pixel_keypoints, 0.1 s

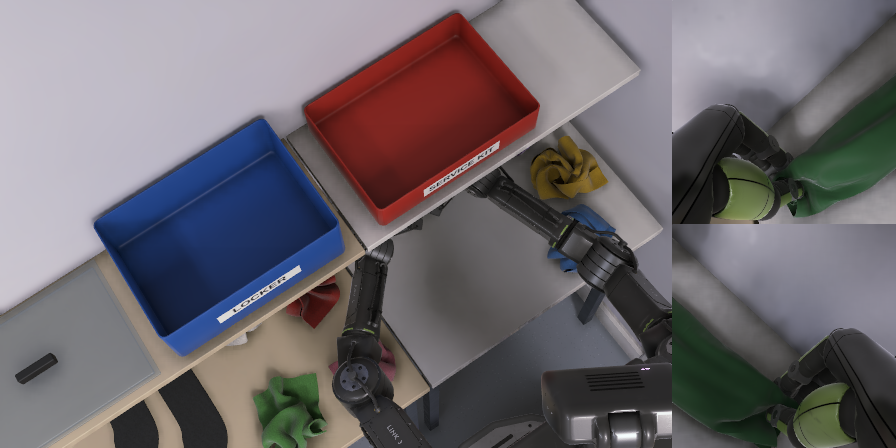R 217 -95 2073, 7 31 95, -66 -70 27, 0, tips 16 41 124, 23 55 127, 2 47 125, -13 47 122, -28 49 109. L 50 15 2047, 5 31 95, 43 85 -30, 0, tips 17 -41 125, 21 -56 127, 4 -52 126, -13 -47 121, -28 -49 110. Base. Camera 1932, -10 -37 -92

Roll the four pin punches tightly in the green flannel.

R599404500t504534481i496473487m502492495r500500500l500501500 L520482500t504462479i497525488m501512494r500500500l500500500 B500500500
